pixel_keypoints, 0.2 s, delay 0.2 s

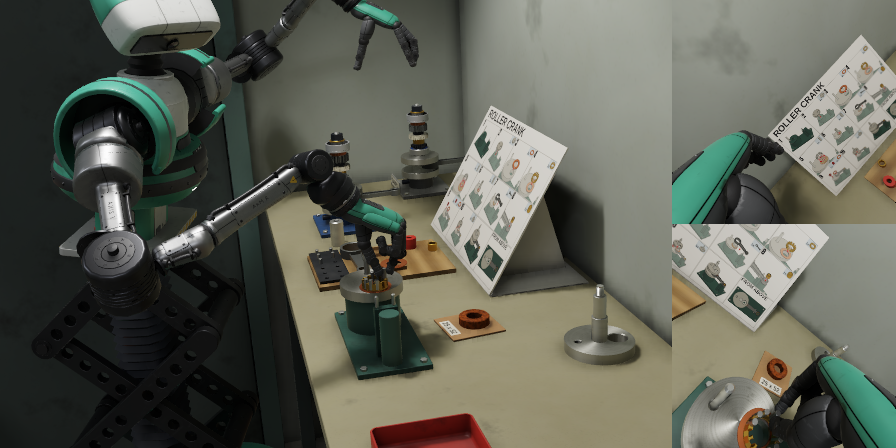R 81 73 1436, 11 94 33, 98 -16 13, 0, tips 16 37 125, 16 55 125, 6 43 68, -10 42 61, -22 40 54. L 105 -344 1847, 9 95 31, -99 5 13, 96, tips 15 12 123, 21 -106 124, 4 -106 125, -13 -107 122, -28 -104 102. Base. Camera 660, -8 -94 -32

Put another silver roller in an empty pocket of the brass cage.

R544462499t501504499i500497499m500500500r500500500l500500500 L544173500 B500500500
